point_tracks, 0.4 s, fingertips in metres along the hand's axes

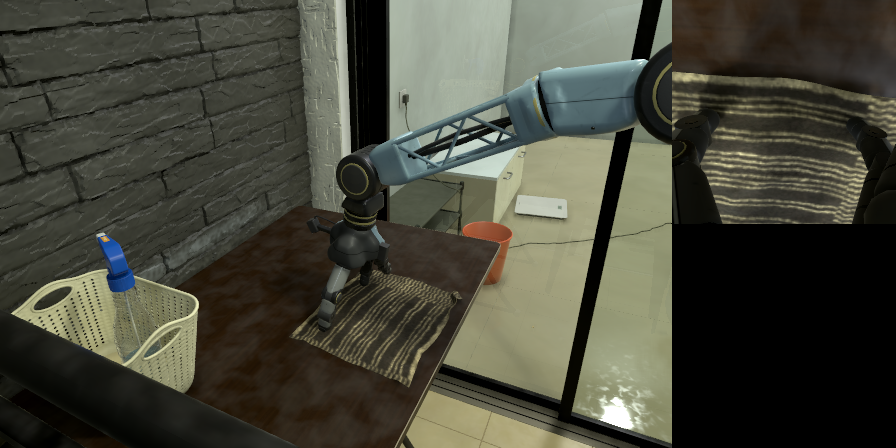R 22 147 971, -11 85 51, 49 -40 77, 142, tips 0 -84 176, 30 125 157, 0 82 178, -30 124 158. Camera 1299, -5 -90 -43
0: (353.8, 246.8, 0.909)
1: (325.4, 318.4, 0.908)
2: (363.8, 276.5, 1.034)
3 thumb: (0.000, -0.084, 0.176)
4 index: (0.030, 0.125, 0.157)
5 middle: (0.000, 0.082, 0.178)
6 ring: (-0.030, 0.124, 0.158)

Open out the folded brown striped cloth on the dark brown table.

0: (353.9, 244.4, 0.906)
1: (325.4, 315.8, 0.907)
2: (363.5, 274.1, 1.030)
3 thumb: (0.000, -0.082, 0.176)
4 index: (0.030, 0.124, 0.157)
6 ring: (-0.030, 0.125, 0.157)
